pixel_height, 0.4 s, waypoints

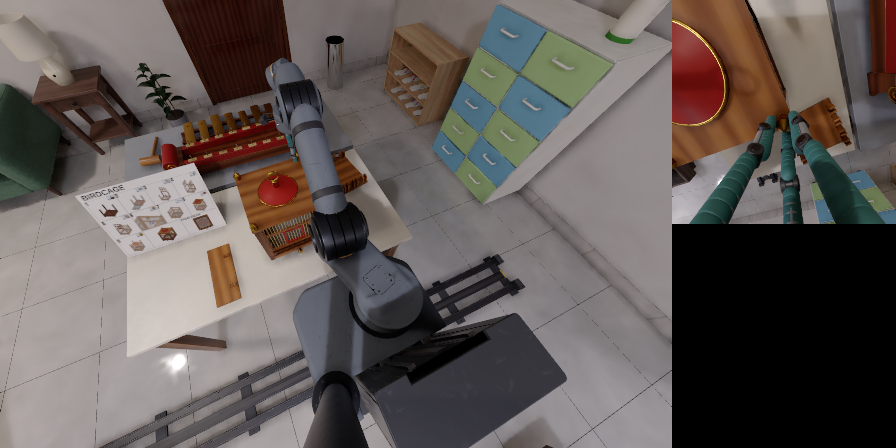R -157 673 698, -1 100 0, -71 0 70, 23. Base. Camera 963, 0 87 50, 100 0 0

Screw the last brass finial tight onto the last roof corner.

R295154287499595499490
